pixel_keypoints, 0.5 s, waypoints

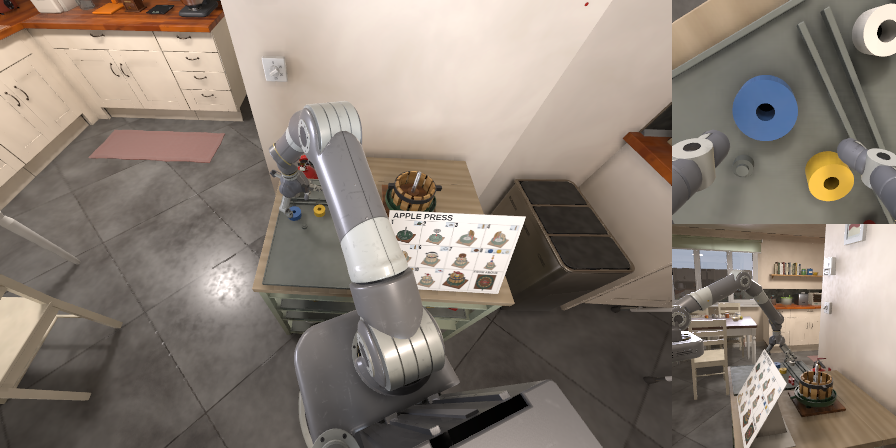R -156 -80 1074, 3 55 84, 56 -70 44, 86, tips 0 -55 176, 30 119 162, 0 53 178, -30 119 162. Base. Camera 907, 0 -58 -81

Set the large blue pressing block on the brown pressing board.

R451445507450485509463462504t500504499i500505495m500495500r500506495 B500500500
